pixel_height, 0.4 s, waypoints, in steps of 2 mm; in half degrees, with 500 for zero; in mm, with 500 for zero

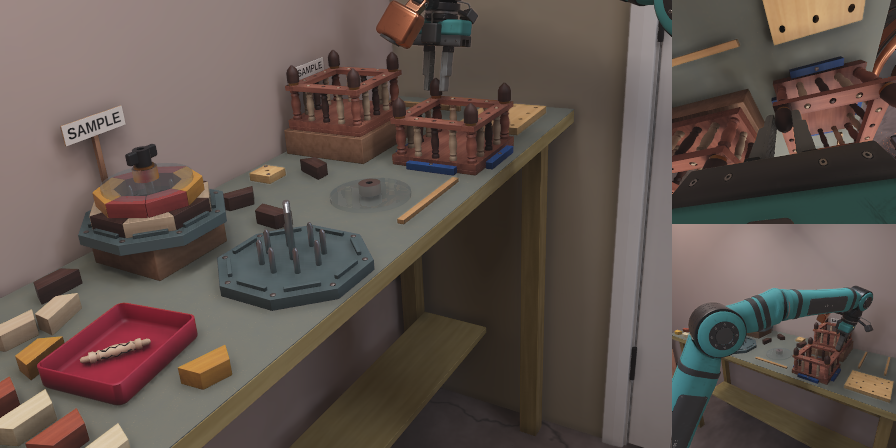R 162 352 1409, -13 97 -19, 82 0 -58, 23. Camera 1324, -4 41 91, 100 9 0

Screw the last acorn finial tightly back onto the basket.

R436084486500615500477
